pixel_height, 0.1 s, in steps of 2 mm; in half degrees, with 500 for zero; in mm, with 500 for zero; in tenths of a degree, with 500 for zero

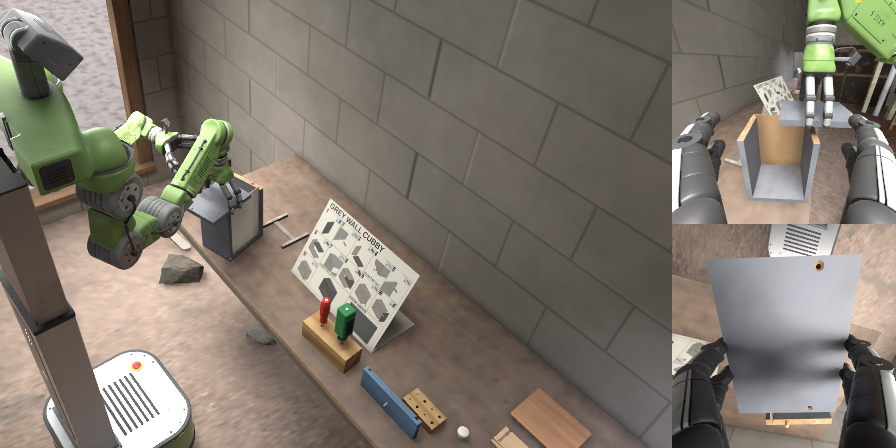R -270 1274 1476, -1 100 -1, -83 0 56, 123, tips 18 -68 147, 18 72 147, -18 72 147, -18 -67 147. L -376 1233 1633, 84 9 -54, -54 0 -84, 126, tips 19 79 144, 18 -78 144, -18 -79 144, -18 78 144. Base. Camera 2340, 6 67 74, 100 -8 0

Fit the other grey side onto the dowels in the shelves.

R218199530500500500485t500546501i500430498m500429498r500570490 L193156553t500500500i500500500m500500500r500501499 B500500500
